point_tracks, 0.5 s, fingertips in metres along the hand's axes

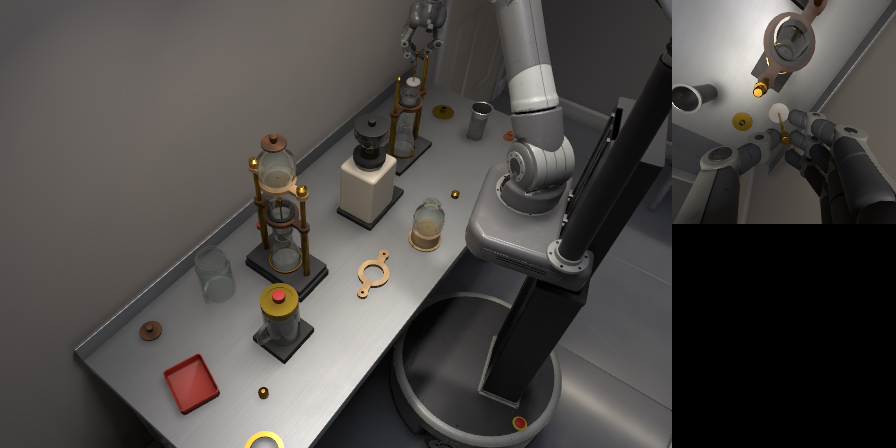R 260 -548 1716, -11 62 77, -99 -16 -1, 10, tips 0 -17 175, 30 14 178, 0 17 179, -30 13 177. Base. Camera 2064, 1 -64 -77
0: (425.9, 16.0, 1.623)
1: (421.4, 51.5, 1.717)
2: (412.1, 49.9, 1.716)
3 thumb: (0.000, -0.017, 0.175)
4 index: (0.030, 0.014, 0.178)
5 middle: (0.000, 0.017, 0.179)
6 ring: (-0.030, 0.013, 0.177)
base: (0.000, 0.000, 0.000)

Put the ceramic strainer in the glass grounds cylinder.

0: (421.7, 6.8, 1.504)
1: (415.5, 45.3, 1.597)
2: (408.9, 43.8, 1.598)
3 thumb: (0.000, -0.014, 0.174)
5 middle: (0.000, 0.013, 0.177)
